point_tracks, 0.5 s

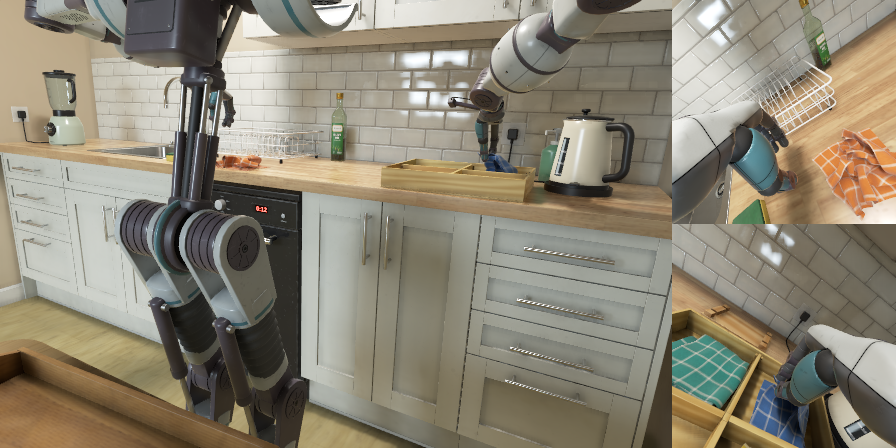R 464 -218 1345, 11 88 47, 47 -46 75, 0, tips 21 45 154, 29 63 155, 6 67 155. L -443 -393 1678, -3 97 25, -47 21 -86, 45, tips 22 -25 153, 30 -91 154, 5 -91 155. Base. Camera 1128, 3 -97 -25
0: (487.1, 114.0, 1.289)
1: (484.2, 153.7, 1.337)
2: (485.6, 151.5, 1.352)
3: (0.021, 0.045, 0.154)
4: (0.029, 0.063, 0.155)
5: (0.006, 0.067, 0.155)
10: (219.3, 88.9, 1.647)
11: (214.4, 121.4, 1.650)
12: (226.1, 121.3, 1.706)
13: (0.022, -0.025, 0.153)
14: (0.030, -0.091, 0.154)
15: (0.005, -0.091, 0.155)
base: (0.000, 0.000, 0.000)

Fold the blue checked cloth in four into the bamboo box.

0: (483.1, 117.4, 1.272)
1: (480.9, 156.5, 1.328)
2: (482.3, 153.9, 1.342)
3: (0.025, 0.076, 0.141)
4: (0.029, 0.043, 0.146)
5: (0.007, 0.057, 0.149)
10: (219.3, 88.8, 1.647)
11: (214.3, 121.3, 1.650)
12: (226.2, 121.2, 1.706)
15: (0.005, -0.091, 0.154)
